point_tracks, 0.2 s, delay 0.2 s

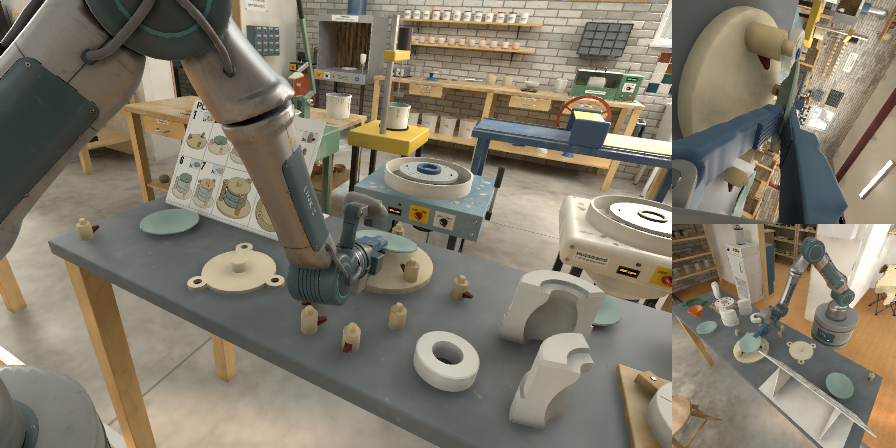R 86 42 753, 43 -14 89, 18 -95 -24, 3. Base. Camera 1316, 6 -89 -46
0: (354.4, 256.6, 0.646)
1: (376.0, 248.9, 0.756)
2: (378.4, 238.0, 0.750)
base: (0.000, 0.000, 0.000)

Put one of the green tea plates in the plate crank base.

0: (354.3, 259.2, 0.648)
1: (376.1, 250.2, 0.758)
2: (378.1, 241.0, 0.753)
